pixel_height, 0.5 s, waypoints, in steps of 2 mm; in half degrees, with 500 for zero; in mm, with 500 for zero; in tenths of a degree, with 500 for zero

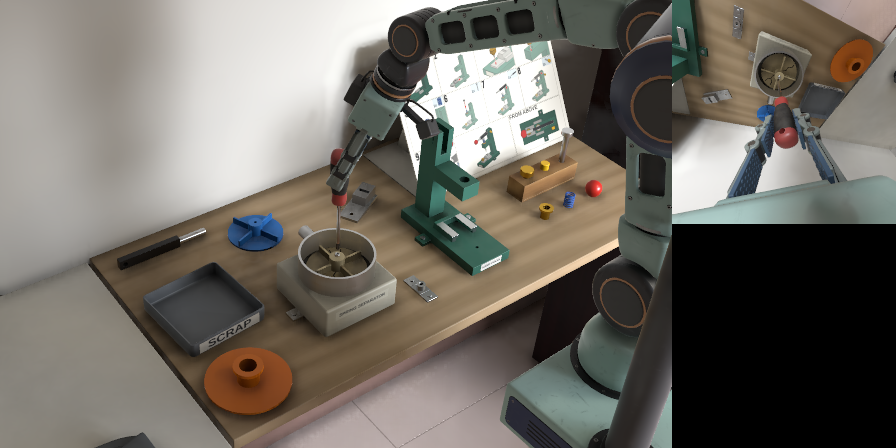R 41 896 1254, -34 93 15, -35 3 -94, 32. Base. Camera 1949, 2 63 78, 100 -3 0

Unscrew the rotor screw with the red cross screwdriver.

R339169527499595501469 B500500500
